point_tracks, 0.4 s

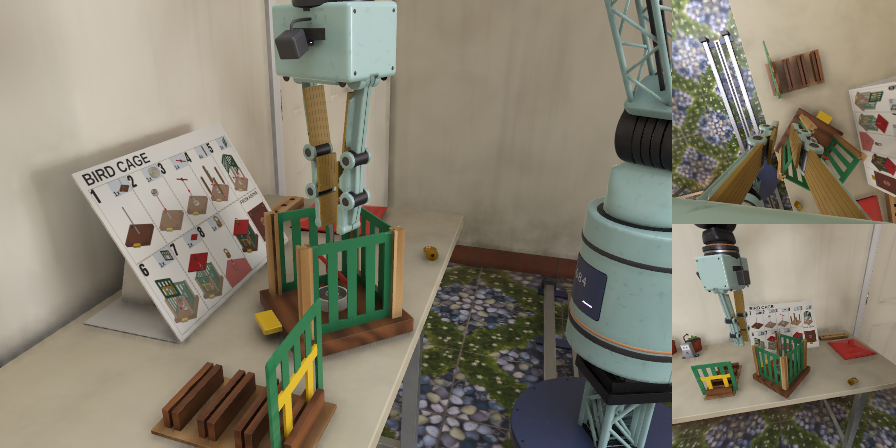R 2 -18 660, 2 93 38, -72 -25 64, 24. Base. Camera 475, -1 -93 -37
0: (334.3, 112.8, 0.615)
1: (349.3, 212.8, 0.646)
2: (323.9, 204.8, 0.674)
base: (0.000, 0.000, 0.000)

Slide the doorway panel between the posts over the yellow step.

0: (302.5, 157.3, 0.550)
1: (324.5, 263.9, 0.586)
2: (289.8, 257.6, 0.603)
